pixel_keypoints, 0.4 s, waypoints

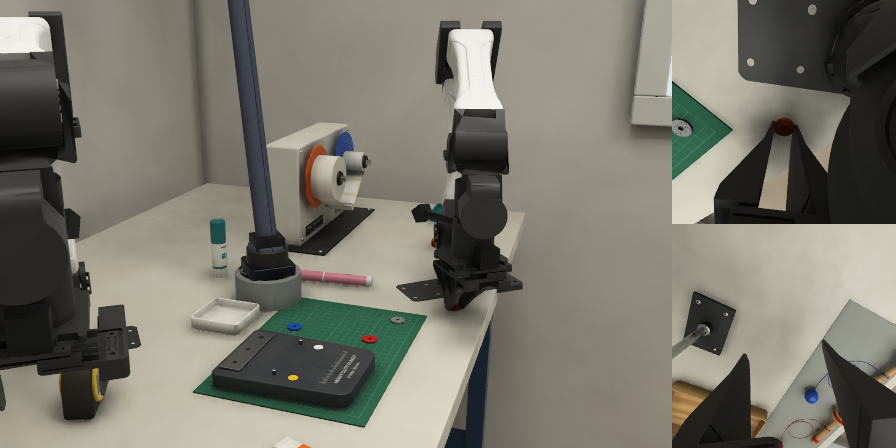R -237 137 590, -2 94 34, 95 -9 30, 75. L 175 114 1043, 0 95 30, 95 -9 29, 19. Camera 1184, 0 -95 -30

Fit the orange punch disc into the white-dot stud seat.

L620497498627612498606615500
